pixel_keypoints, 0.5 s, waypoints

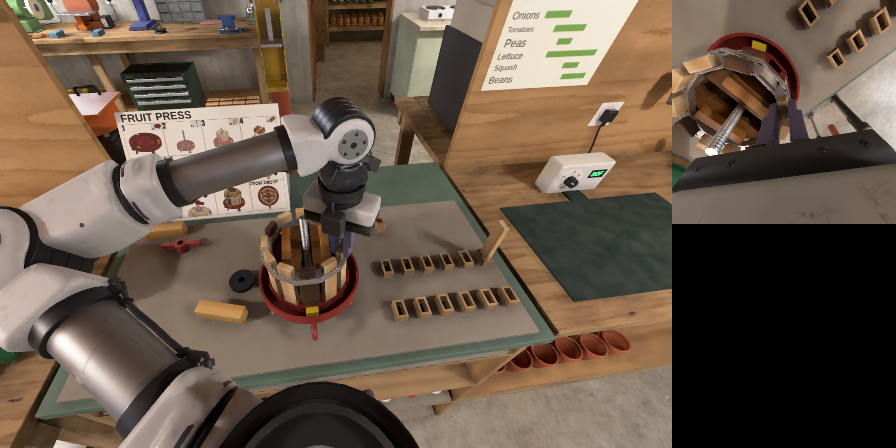R 9 42 508, 1 70 72, 93 27 -27, 13. Base. Camera 1469, 0 -70 -72

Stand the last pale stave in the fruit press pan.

R505446476494521482515530478 B500500500
